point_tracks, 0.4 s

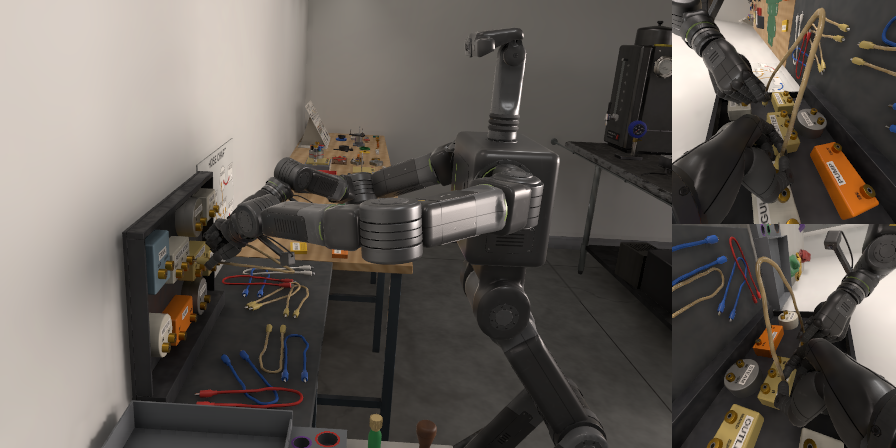R -244 44 1415, -75 62 23, -4 30 -95, 0, tips 17 36 107, 19 55 108, 6 45 63, -10 43 55, -22 42 50. L -273 87 1282, -74 63 22, -4 30 -95, 0, tips 17 -37 105, 19 -53 107, 6 -45 62, -10 -43 56, -22 -42 51. Base. Camera 1513, 4 -95 -29
0: (267.6, 209.7, 1.387)
1: (231.4, 240.6, 1.424)
2: (229.7, 243.5, 1.405)
3: (0.017, 0.036, 0.107)
4: (0.019, 0.055, 0.108)
5: (0.006, 0.045, 0.063)
6: (-0.010, 0.043, 0.055)
7: (-0.022, 0.042, 0.050)
10: (246.2, 228.8, 1.255)
11: (204.7, 266.0, 1.272)
12: (206.9, 262.6, 1.291)
13: (0.017, -0.037, 0.105)
14: (0.019, -0.053, 0.107)
15: (0.006, -0.045, 0.062)
16: (-0.010, -0.043, 0.056)
17: (-0.022, -0.042, 0.051)
base: (0.000, 0.000, 0.000)

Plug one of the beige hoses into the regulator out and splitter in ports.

0: (267.7, 209.6, 1.387)
1: (231.6, 240.5, 1.425)
2: (229.8, 243.4, 1.405)
3: (0.018, 0.044, 0.102)
4: (0.020, 0.048, 0.104)
5: (0.006, 0.045, 0.062)
6: (-0.010, 0.044, 0.055)
10: (239.1, 228.4, 1.252)
11: (197.1, 265.3, 1.269)
12: (199.5, 261.8, 1.288)
13: (0.019, -0.051, 0.097)
14: (0.022, -0.039, 0.098)
17: (-0.021, -0.041, 0.051)
